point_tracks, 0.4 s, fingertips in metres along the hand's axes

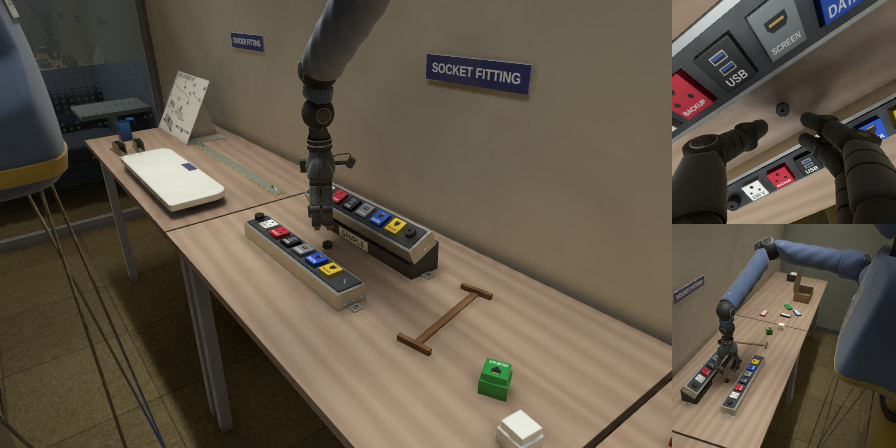R -32 -18 1253, 4 90 43, -2 43 -90, 41, tips 0 -33 177, 15 31 178, -15 31 178. Base. Camera 1396, -4 -90 -43
0: (320.0, 170.9, 1.201)
1: (322.9, 211.0, 1.280)
2: (321.9, 221.0, 1.225)
3 thumb: (0.000, -0.033, 0.177)
4 index: (0.015, 0.031, 0.178)
5 middle: (-0.015, 0.031, 0.178)
base: (0.000, 0.000, 0.000)

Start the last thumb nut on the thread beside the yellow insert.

0: (323.1, 180.3, 1.215)
1: (323.8, 219.5, 1.293)
2: (327.4, 229.5, 1.239)
